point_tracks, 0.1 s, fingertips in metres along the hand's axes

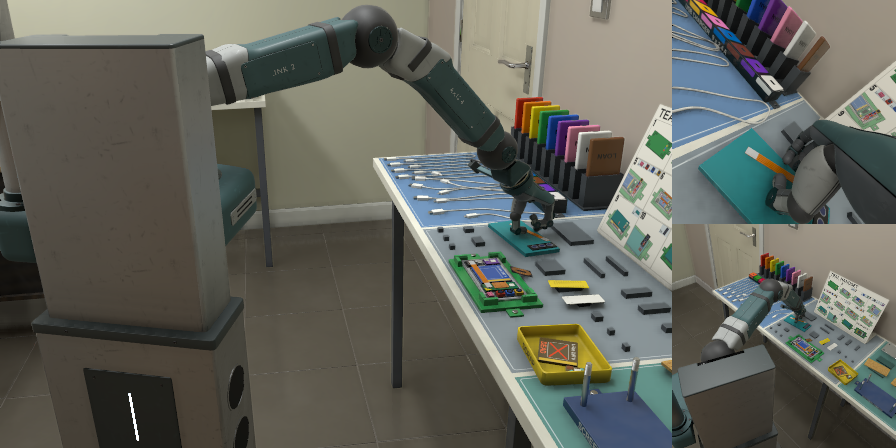R 410 22 1389, 1 91 42, 94 -16 31, 8, tips 18 30 107, 18 63 108, 6 43 74. Base. Camera 573, -3 -92 -38
0: (536.0, 180.5, 1.338)
1: (523.6, 234.6, 1.384)
2: (534.9, 232.4, 1.393)
3 thumb: (0.018, 0.030, 0.107)
4 index: (0.018, 0.063, 0.108)
5 middle: (0.006, 0.043, 0.074)
base: (0.000, 0.000, 0.000)

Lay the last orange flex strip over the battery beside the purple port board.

0: (535.9, 180.9, 1.339)
1: (523.8, 235.0, 1.385)
2: (534.7, 232.9, 1.393)
3 thumb: (0.018, 0.033, 0.107)
4 index: (0.018, 0.061, 0.108)
